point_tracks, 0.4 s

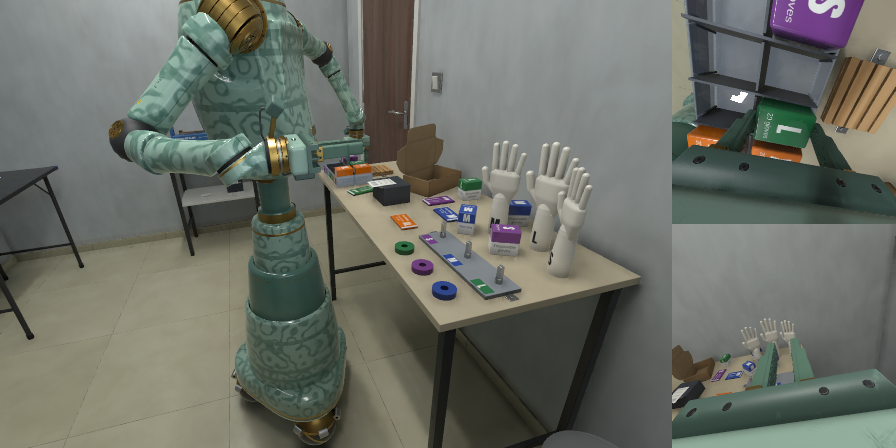R 32 -138 637, 97 -15 19, 23 39 -89, 20. L 98 -282 1645, 5 91 42, 96 -16 22, 75. Base. Camera 525, -5 -90 -43
0: (286.2, 153.4, 0.614)
1: (350.1, 143.6, 0.654)
2: (356.2, 148.1, 0.619)
10: (355.5, 135.7, 1.595)
11: (365.9, 160.7, 1.656)
12: (346.4, 163.2, 1.635)
base: (0.000, 0.000, 0.000)

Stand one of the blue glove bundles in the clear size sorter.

0: (286.1, 153.4, 0.614)
1: (350.0, 143.7, 0.654)
2: (356.2, 148.1, 0.619)
10: (352.3, 127.0, 1.566)
11: (362.9, 152.7, 1.628)
12: (343.2, 155.2, 1.605)
